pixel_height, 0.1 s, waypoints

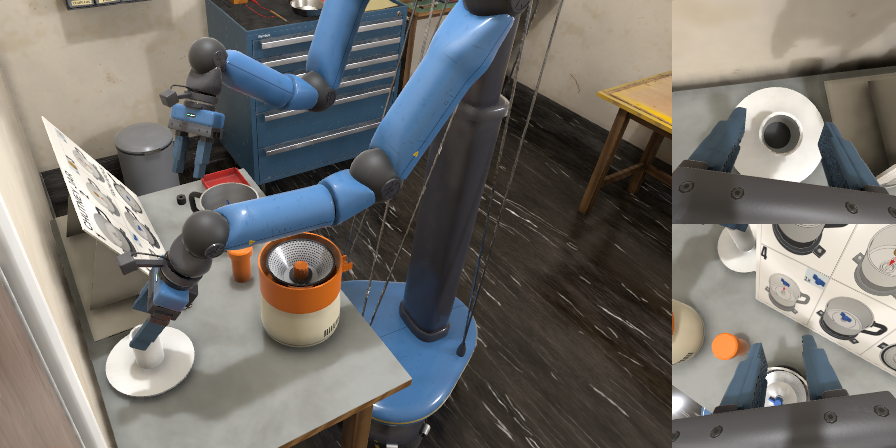R -269 635 932, -17 85 -49, -94 0 34, 38. L -301 749 627, -56 82 -13, -22 0 98, 75. Camera 860, 3 63 77, 100 -4 0

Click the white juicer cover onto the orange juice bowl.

R188168224 L145336073
